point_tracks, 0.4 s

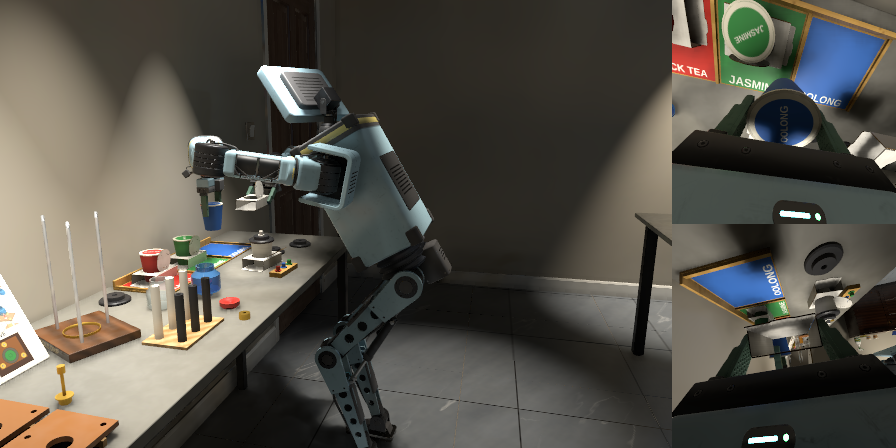R -309 -95 2093, -23 78 -58, 96 8 -28, 84. L -439 -46 1864, 0 97 23, 28 -22 93, 79. Base. Camera 533, -1 -98 -21
0: (266.5, 177.0, 2.162)
1: (245.4, 198.2, 2.107)
2: (269.4, 199.8, 2.078)
10: (209.2, 176.3, 1.836)
11: (218.0, 207.3, 1.910)
12: (204.0, 212.8, 1.818)
base: (0.000, 0.000, 0.000)

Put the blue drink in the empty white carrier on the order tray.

0: (250.0, 192.3, 2.152)
1: (228.7, 214.0, 2.096)
2: (251.7, 215.8, 2.068)
10: (201.0, 167.7, 1.894)
11: (209.9, 198.2, 1.965)
12: (196.5, 202.8, 1.876)
